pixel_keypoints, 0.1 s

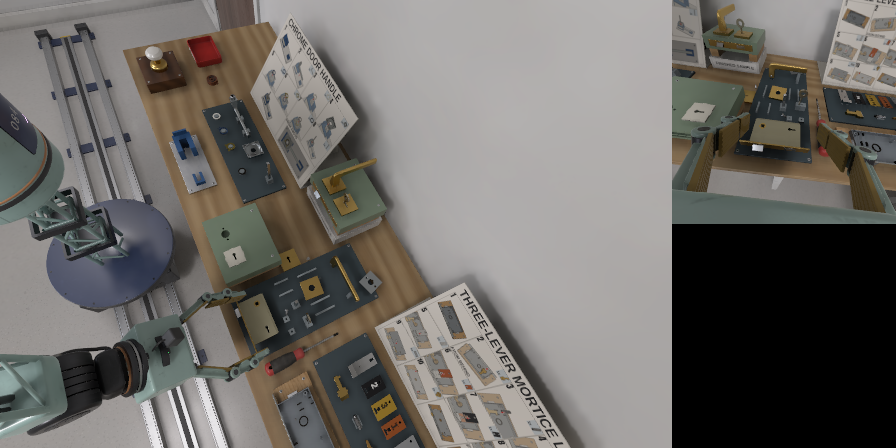R -204 234 745, 59 -3 81, 45 84 -29, 130. Base. Camera 891, 14 -39 -91

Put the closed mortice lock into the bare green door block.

R368665548402600541425686543 B500500500
